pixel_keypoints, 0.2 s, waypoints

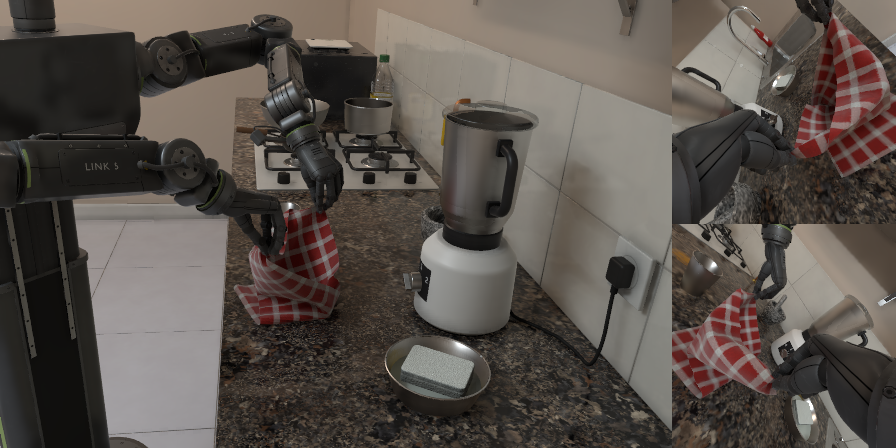R -105 33 918, 25 87 42, 76 -45 48, 0, tips 12 35 105, 19 43 106, 4 40 106, -11 38 102, -23 40 91. L -30 -35 1133, 8 89 46, -58 -33 74, 0, tips 13 -35 106, 18 -45 106, 4 -41 105, -11 -39 102, -24 -40 91. Camera 569, 5 -92 -40

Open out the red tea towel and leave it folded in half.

R397375469415490474431480472t506537478i496477488m501490494r500500500l500501500 L479322496480415495487418496t505462478i497523489m500510495r500499500l500500500
